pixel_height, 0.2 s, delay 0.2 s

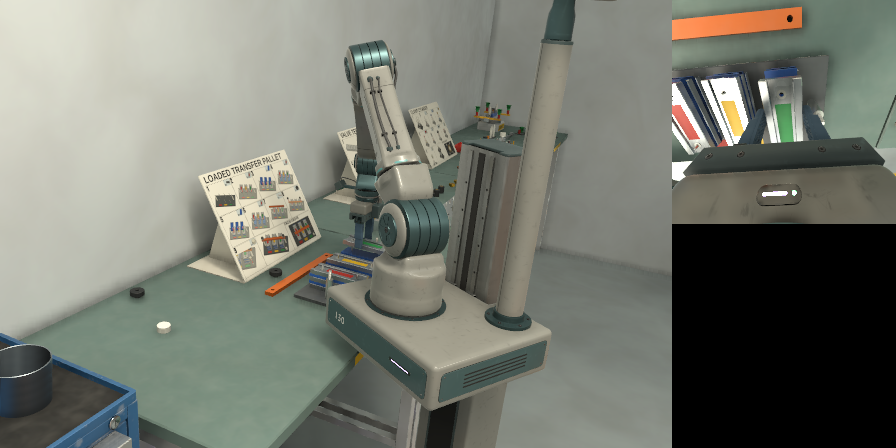R 116 600 1592, 1 100 0, 46 0 89, 52. Base. Camera 691, 2 33 94, 100 -7 0

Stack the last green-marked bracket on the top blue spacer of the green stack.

R362241087497501497490 B500500500
